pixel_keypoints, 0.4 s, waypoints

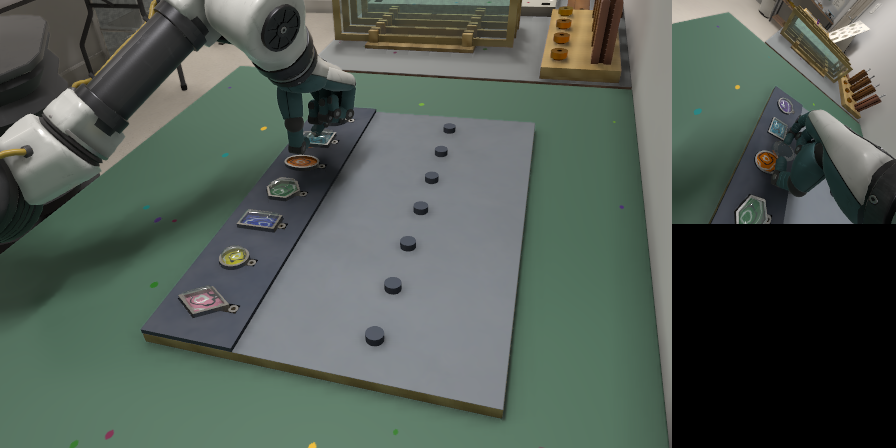R -29 -102 729, 8 81 59, 40 -57 72, 12, tips 18 28 107, 18 64 108, 7 45 63, -10 42 57, -22 42 52. Base. Camera 380, -8 -81 -59

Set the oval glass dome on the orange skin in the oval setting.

R452256489462400496468388485t500503498i501495498m500499501r500500500l500500500
